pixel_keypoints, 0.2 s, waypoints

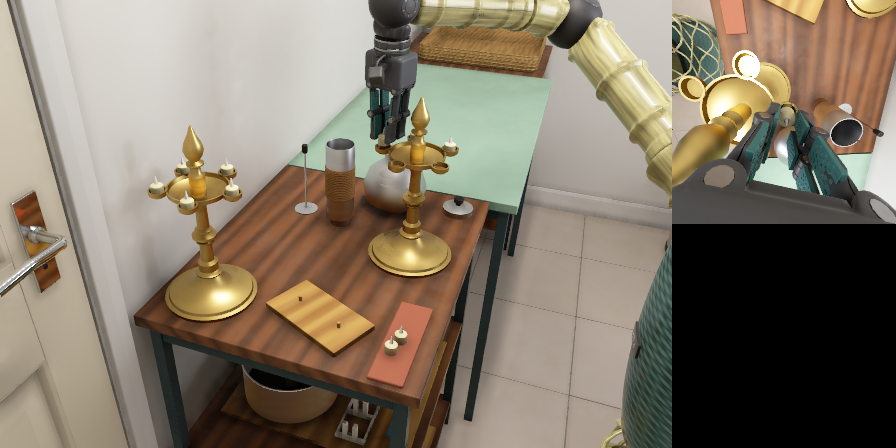R 98 -179 1154, 0 84 54, -75 -36 56, 21. Camera 727, 0 -85 -53

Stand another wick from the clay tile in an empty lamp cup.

R555271504558368505544360502
